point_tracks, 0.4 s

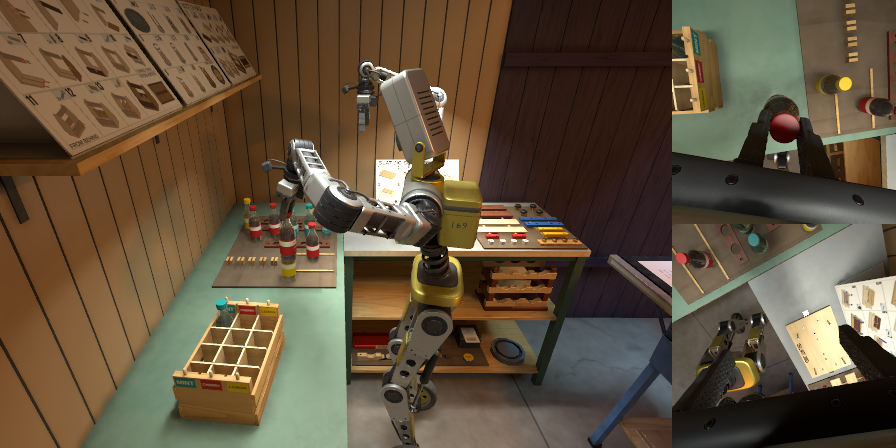R 114 -395 1483, 0 89 45, 23 -44 87, 110. L -151 -31 1115, -27 81 53, 36 -42 83, 28. Base. Camera 826, 0 -89 -45
0: (364.3, 93.0, 1.429)
1: (360.5, 128.0, 1.427)
2: (365.9, 121.2, 1.539)
10: (293.2, 178.2, 1.052)
11: (288.6, 209.7, 1.135)
12: (281.1, 216.0, 1.095)
base: (0.000, 0.000, 0.000)

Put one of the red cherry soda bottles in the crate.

0: (364.4, 93.0, 1.429)
1: (360.6, 128.0, 1.427)
2: (366.0, 121.2, 1.539)
10: (273.7, 188.3, 0.977)
11: (265.5, 224.5, 1.042)
12: (263.4, 227.7, 1.024)
